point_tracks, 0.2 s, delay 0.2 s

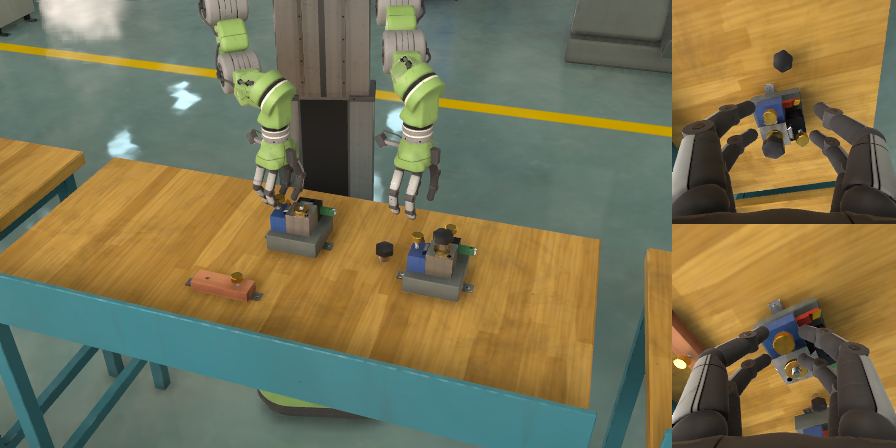R -124 -61 1623, 2 82 58, 66 -44 60, 31, tips 18 -24 147, 18 24 147, -18 24 146, -18 -24 147. L 160 -47 1491, 2 82 57, 54 -49 69, 64, tips 19 40 147, 18 -40 147, -18 -40 147, -18 40 147. Base. Camera 991, -2 -82 -57
0: (276.0, 148.7, 1.554)
1: (271.4, 200.4, 1.607)
2: (287.6, 190.8, 1.638)
3: (0.018, -0.024, 0.147)
4: (0.018, 0.024, 0.147)
5: (-0.018, 0.024, 0.146)
6: (-0.018, -0.024, 0.147)
10: (415.6, 149.2, 1.422)
11: (422.1, 191.1, 1.519)
12: (403.2, 210.0, 1.462)
13: (0.019, 0.040, 0.147)
14: (0.018, -0.040, 0.147)
15: (-0.018, -0.040, 0.147)
16: (-0.018, 0.040, 0.147)
base: (0.000, 0.000, 0.000)

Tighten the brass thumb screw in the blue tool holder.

0: (277.0, 147.3, 1.558)
1: (282.0, 200.4, 1.605)
2: (278.0, 188.4, 1.647)
3: (0.019, -0.024, 0.146)
10: (415.5, 149.2, 1.422)
11: (422.1, 191.1, 1.519)
12: (403.1, 210.1, 1.462)
